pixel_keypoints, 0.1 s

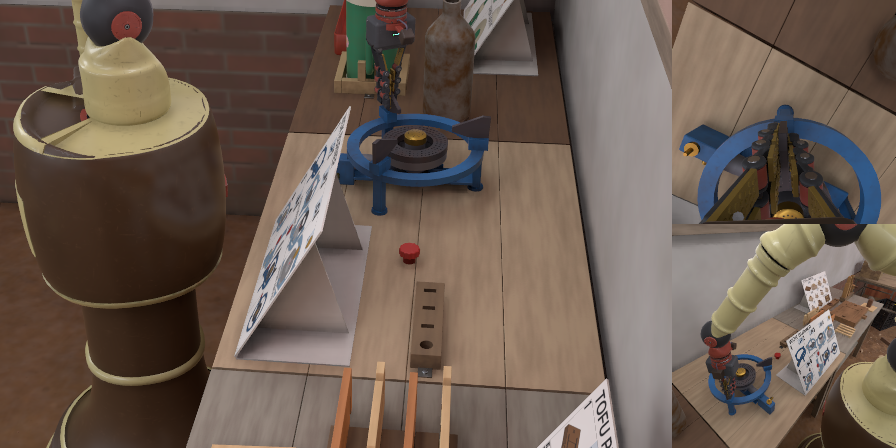R 112 -270 2207, 0 84 54, 92 -21 34, 7. Base. Camera 1130, -1 -84 -55

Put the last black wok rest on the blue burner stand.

R553231500542312499560307501 B500500500
